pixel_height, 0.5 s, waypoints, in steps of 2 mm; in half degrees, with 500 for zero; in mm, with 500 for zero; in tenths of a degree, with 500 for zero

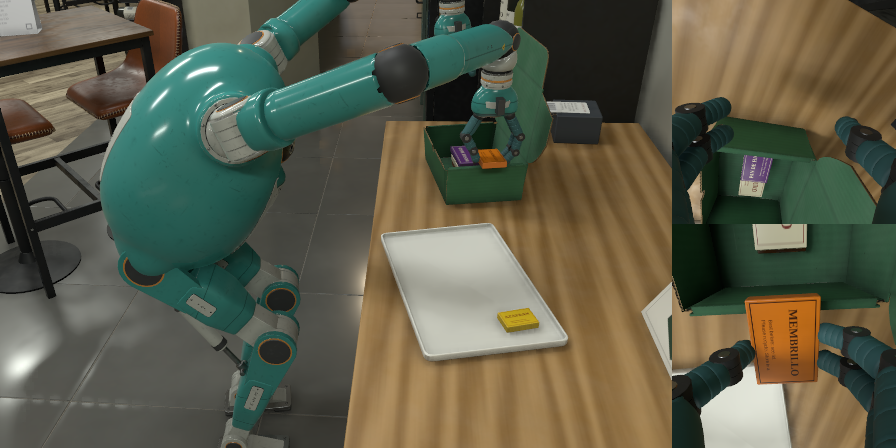R 296 585 1270, 0 100 -2, 100 0 7, 44, tips 0 -30 145, 12 31 146, -12 31 146. L 275 531 1641, 7 100 -5, 97 -6 24, 78, tips 0 48 146, 12 -47 147, -12 -47 147. Base. Camera 1487, -2 50 86, 100 3 0

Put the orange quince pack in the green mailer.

R476163420501500499485t500522492i500480495m500481495 L453072478500500500501t500500500m500500500 B500500500
